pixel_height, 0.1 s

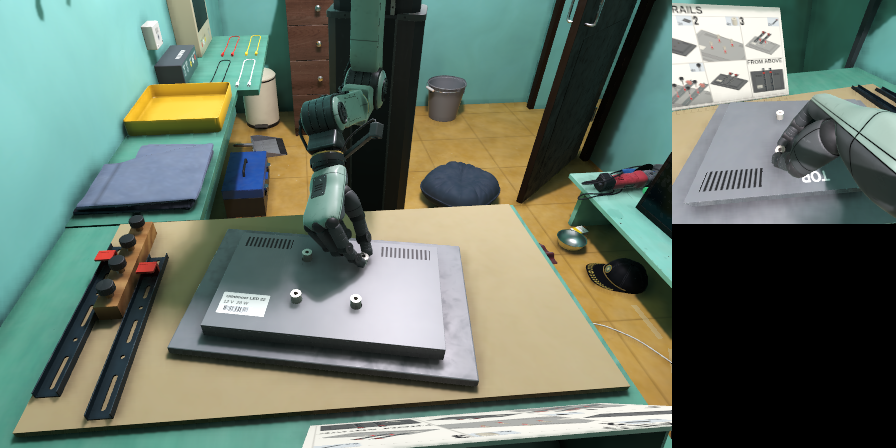R 39 519 562, 48 84 -26, -48 0 -88, 3, tips 20 39 148, 22 69 150, 8 54 76, -14 52 67. Base. Camera 595, -1 62 78, 100 1 0

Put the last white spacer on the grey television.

R358254074494500489497t500503499i500497499m500499500r500500500 B500500500
